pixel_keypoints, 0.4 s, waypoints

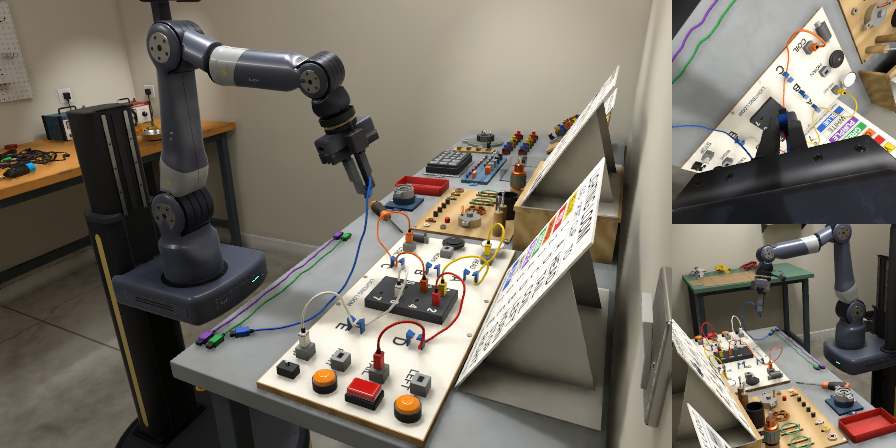R 56 -77 963, 37 84 39, 77 -52 38, 14. Base. Camera 511, -6 -93 -37

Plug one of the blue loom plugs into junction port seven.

R505388470530479450537472450 B500500500
